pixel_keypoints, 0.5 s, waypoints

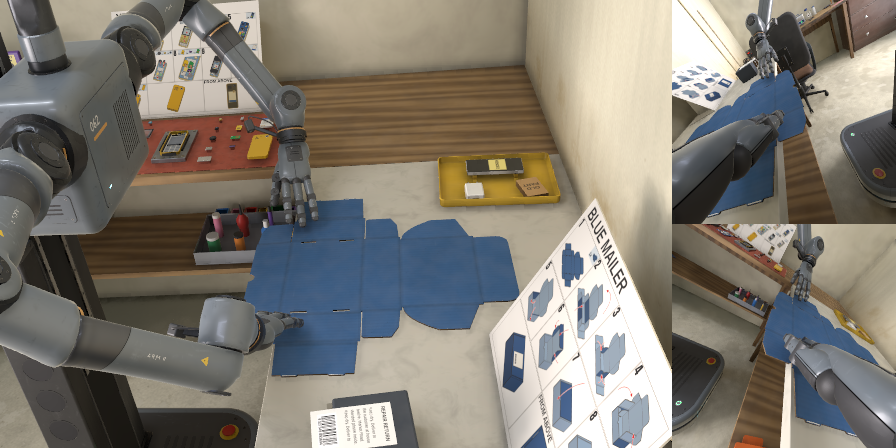R -130 236 1258, 3 82 58, 32 -56 77, 28, tips 58 103 74, 33 142 97, 6 153 101, -22 144 97. L -100 -41 1670, 0 85 53, -20 -52 83, 26, tips 57 -103 74, 33 -142 96, 6 -150 106, -22 -144 97. Base. Camera 1686, -10 -83 -55

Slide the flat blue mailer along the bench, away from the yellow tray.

R447644509447739509457708508t500500501i500500500m500500500r500500500 L475410506474473508478490505i500500500m500497496r500500500 B500500500
